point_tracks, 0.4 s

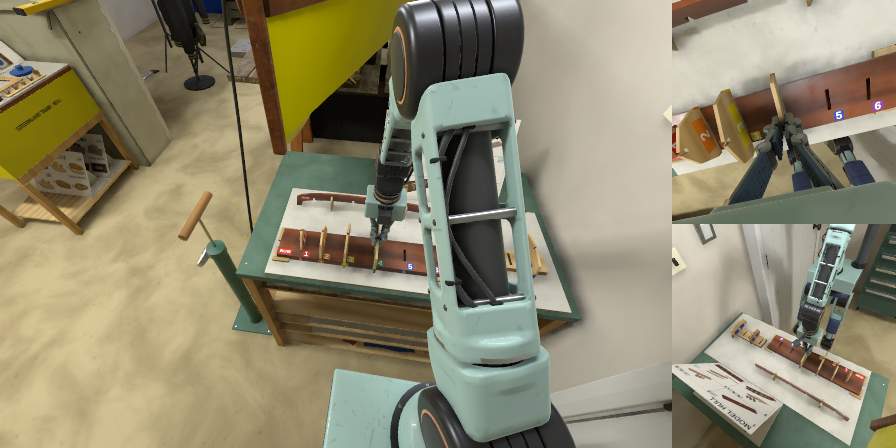R 120 44 825, 0 63 78, 99 12 -9, 5. Base. Head 9 52. Camera 773, 0 -62 -78
0: (382.5, 210.7, 0.731)
1: (372.7, 237.9, 0.826)
2: (381.5, 239.0, 0.824)
base: (0.000, 0.000, 0.000)
head: (0.154, 0.900)

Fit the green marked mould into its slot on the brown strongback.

0: (382.4, 211.3, 0.733)
1: (370.6, 238.0, 0.828)
2: (383.4, 239.6, 0.825)
head: (0.154, 0.898)
